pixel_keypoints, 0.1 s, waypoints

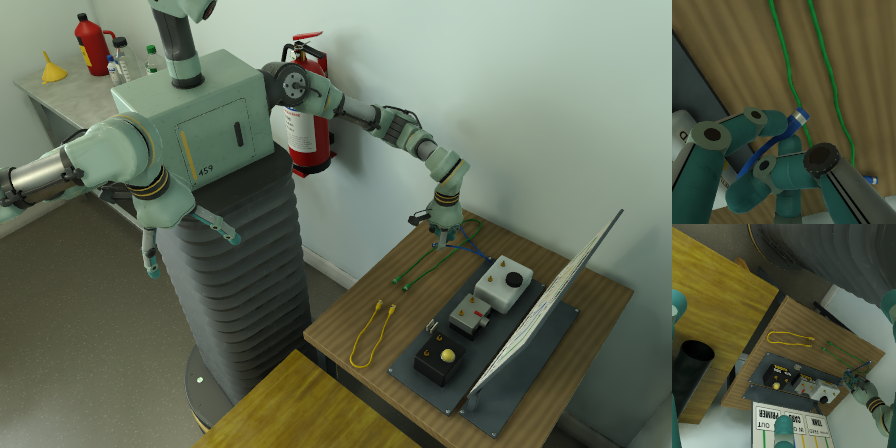R -252 20 885, 12 52 85, 60 -72 35, 142, tips 0 -82 147, 71 41 147, -71 41 147. L 274 51 1360, 4 74 67, -81 -37 46, 17, tips 0 -29 102, 10 0 144, -11 -1 145. Base. Camera 1890, -4 -72 -69

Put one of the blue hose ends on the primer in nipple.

R324456501319568500385466501 L593493464595549453604552454t500500500i485501493m516501492 B500501500
